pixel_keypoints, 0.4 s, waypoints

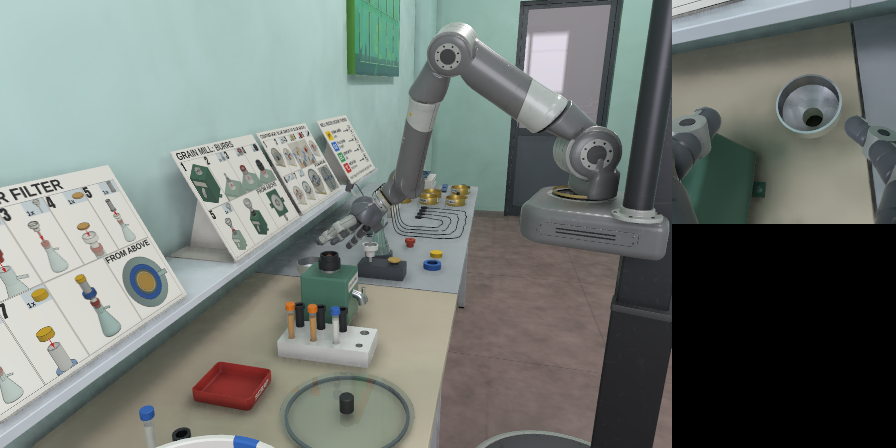R -17 46 1433, -79 59 19, 27 5 96, 110, tips 0 -68 176, 30 124 157, 0 65 178, -30 124 157. Camera 1397, -2 -96 -28

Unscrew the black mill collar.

R523463462485502488507514457t500513500i500500501m500488500r500500500
